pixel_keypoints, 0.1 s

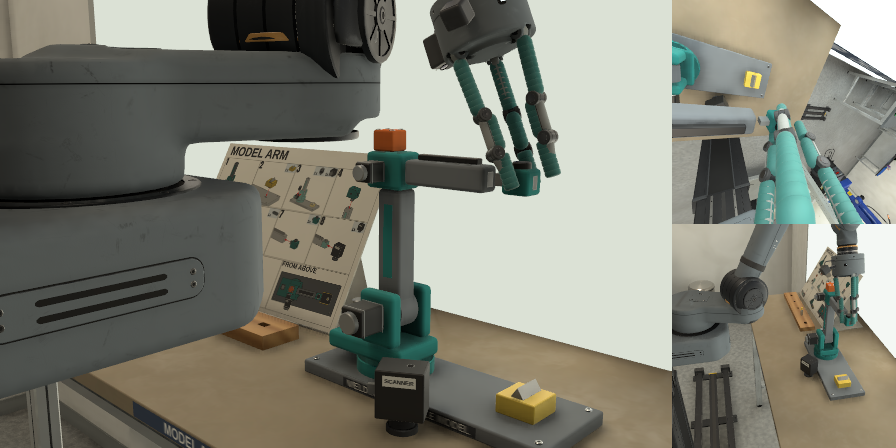R 202 -55 757, 27 96 -10, 94 -25 23, 33. Base. Camera 373, -1 -98 -19

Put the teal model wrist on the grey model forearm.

R652262504665429505706413503 B500500500
